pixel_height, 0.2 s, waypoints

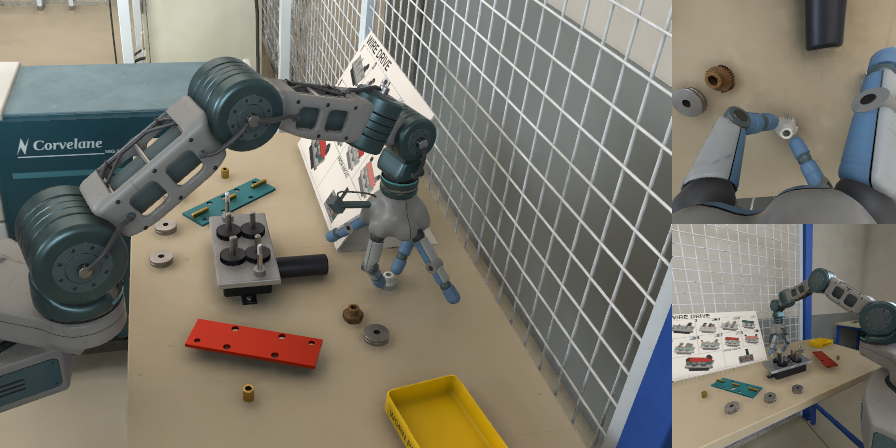R 130 742 1002, 0 100 0, 63 0 78, 29, tips 0 -23 157, 124 0 138, 0 24 157, -124 0 138. Base. Camera 773, 3 54 84, 100 -6 0

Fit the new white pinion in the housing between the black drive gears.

R388271030t500501500i499500500m500500500r500500500 B500500500
